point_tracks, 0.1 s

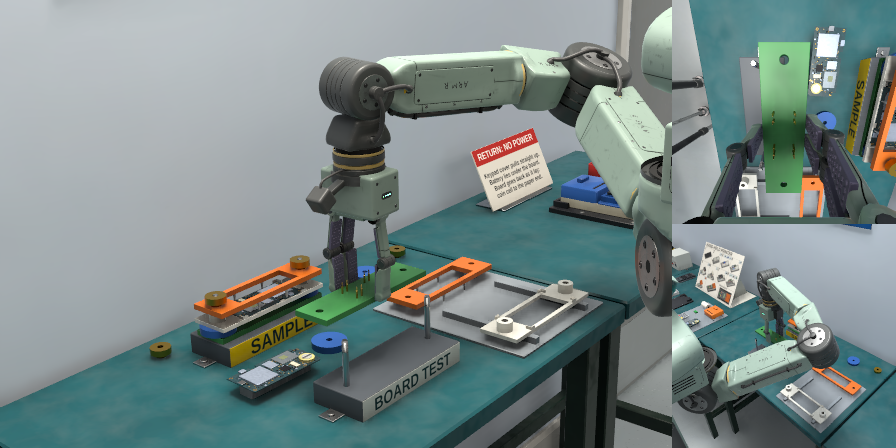R 34 71 1263, 4 94 33, -75 -19 64, 51. Base. Camera 616, -4 -94 -33
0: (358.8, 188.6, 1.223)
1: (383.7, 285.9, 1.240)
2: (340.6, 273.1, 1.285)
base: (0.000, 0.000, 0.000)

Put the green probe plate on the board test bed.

0: (362.3, 188.3, 1.220)
1: (384.3, 285.0, 1.240)
2: (346.7, 273.8, 1.279)
